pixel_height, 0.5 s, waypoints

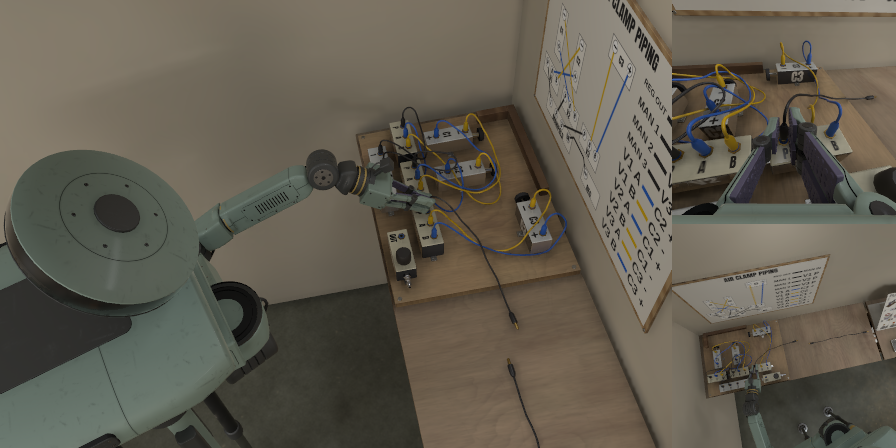R 51 1220 964, 87 49 -4, -4 -3 -100, 11. Base. Camera 1326, -10 80 60, 99 12 0

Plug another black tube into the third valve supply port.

R423204089499500500489 B500500500
